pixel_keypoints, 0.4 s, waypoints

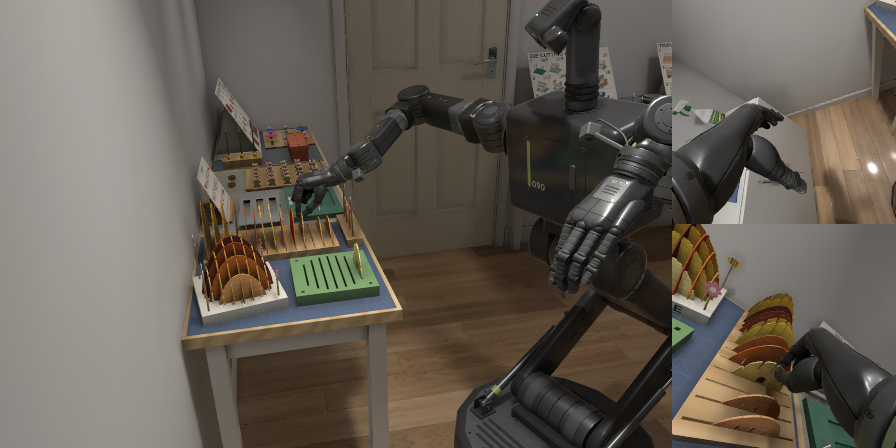R -90 -30 1453, -35 87 35, -93 -30 -19, 0, tips 15 40 124, 17 52 125, 7 44 71, -10 40 63, -21 39 57. L 362 63 803, 6 91 40, 87 -24 43, 96, tips 15 12 123, 21 -106 124, 4 -106 125, -13 -107 122, -28 -104 102. Base. Camera 629, -5 -91 -40

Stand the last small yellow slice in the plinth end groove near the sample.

R469411495467477497459476498t501511496i502488495m500500496r500501495l500501497 L758448500 B500500500
